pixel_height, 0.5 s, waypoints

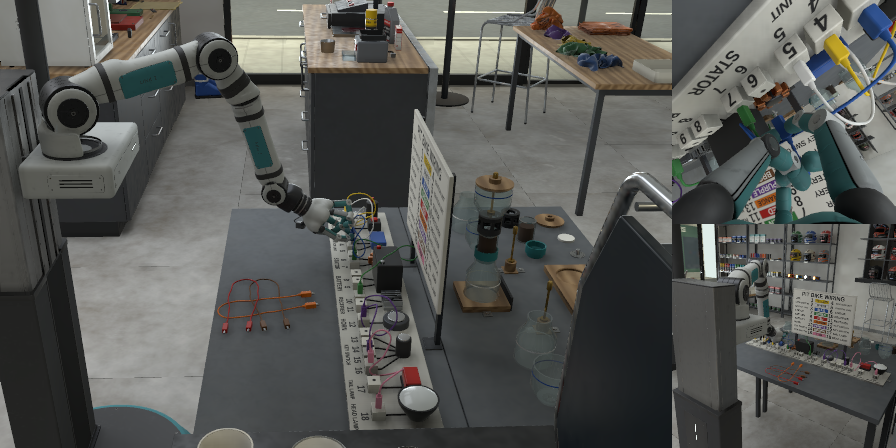R 59 924 1841, 84 55 5, 55 -84 2, 38, tips 0 28 100, 12 -2 142, 16 21 108, -16 21 108, -12 -2 142. Base. Camera 1022, 1 44 90, 100 -2 0

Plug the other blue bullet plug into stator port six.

R350243064501500499500t500500500i489500494m500500500r500501501l511501493 B500500500
